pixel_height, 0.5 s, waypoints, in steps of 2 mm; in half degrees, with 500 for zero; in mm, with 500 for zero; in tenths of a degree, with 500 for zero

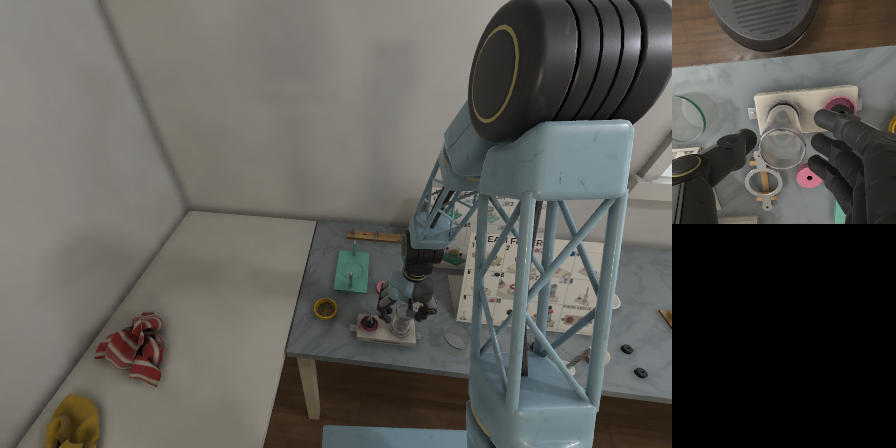R 197 788 473, 0 100 -1, -96 1 26, 62, tips 0 -44 176, 30 42 178, 0 42 178, -30 41 178. Base. Camera 1736, 0 68 73, 100 0 0

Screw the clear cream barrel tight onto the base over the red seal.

R403311474500379501501t500499500i500500500m500500500r500500500
